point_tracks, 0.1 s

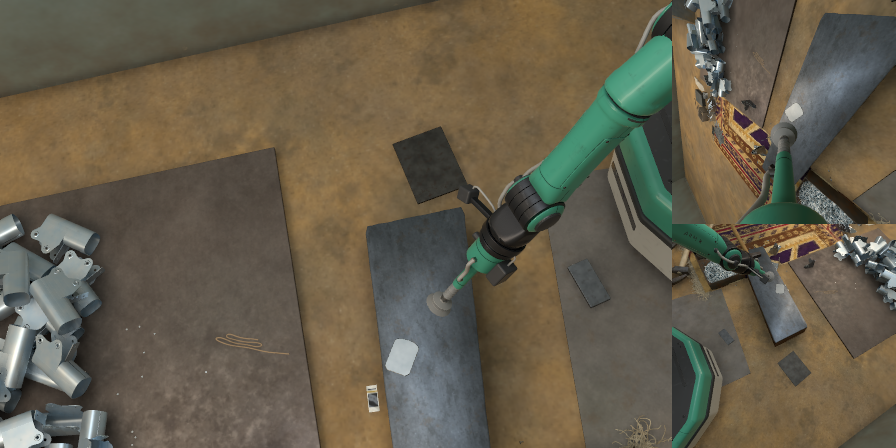R 168 132 1391, -42 59 69, 72 -24 65, 40. Camera 1598, -14 -39 -91
0: (476.5, 262.7, 1.308)
1: (425.5, 309.6, 1.371)
2: (449.3, 298.4, 1.410)

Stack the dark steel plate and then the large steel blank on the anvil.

0: (453.7, 278.5, 1.315)
1: (409.0, 323.2, 1.388)
2: (434.5, 309.7, 1.422)
